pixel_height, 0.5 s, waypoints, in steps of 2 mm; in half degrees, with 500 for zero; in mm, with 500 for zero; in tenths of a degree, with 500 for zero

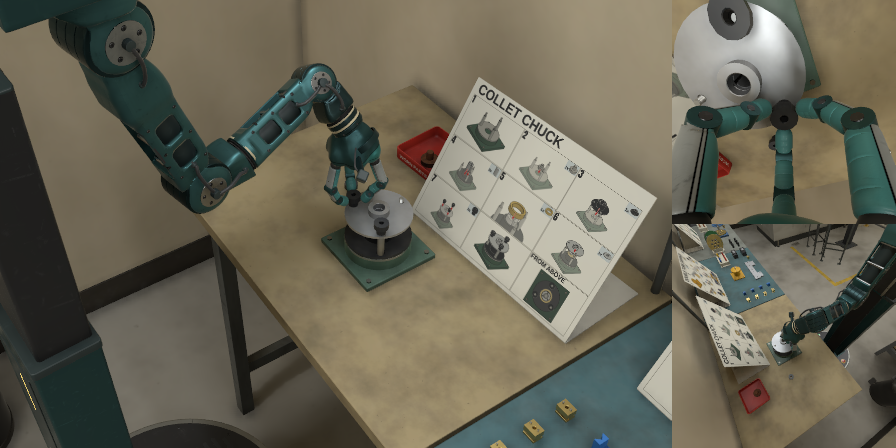R 18 1133 1237, 1 100 0, -94 1 35, 27, tips 0 -22 151, 19 11 152, -18 11 151. Base. Camera 2101, -1 70 71, 100 1 0

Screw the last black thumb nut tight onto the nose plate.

R352181494500500500506t500498501i502501500m497501501 B500500500
